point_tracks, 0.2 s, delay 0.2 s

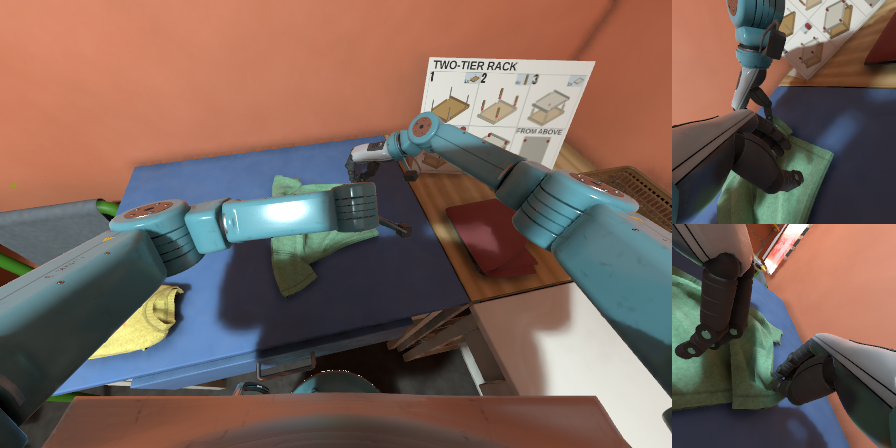R 57 -123 669, -19 50 84, -92 -40 3, 0, tips 14 44 122, 22 52 125, 4 52 124. L 59 -14 581, 1 51 86, -13 85 -50, 35, tips 15 -22 125, 21 -72 126, 4 -72 126. Base. Head 0 55. Camera 1314, 0 -57 -82
0: (369.3, 144.8, 0.568)
1: (359.2, 179.9, 0.669)
2: (352.5, 177.0, 0.670)
3: (0.014, 0.044, 0.122)
4: (0.022, 0.052, 0.125)
5: (0.004, 0.052, 0.124)
10: (364.3, 185.0, 0.477)
11: (358.6, 227.2, 0.567)
12: (360.5, 207.8, 0.594)
13: (0.015, -0.022, 0.125)
14: (0.021, -0.072, 0.126)
15: (0.004, -0.072, 0.126)
base: (0.000, 0.000, 0.000)
head: (-0.001, 0.959)

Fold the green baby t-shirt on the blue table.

0: (369.8, 144.7, 0.568)
1: (359.4, 179.9, 0.669)
2: (352.7, 177.1, 0.669)
3: (0.020, 0.072, 0.107)
4: (0.019, 0.031, 0.114)
5: (0.005, 0.042, 0.119)
10: (379.1, 190.4, 0.481)
11: (371.3, 231.3, 0.571)
12: (372.0, 211.6, 0.599)
13: (0.016, -0.022, 0.125)
head: (-0.002, 0.958)
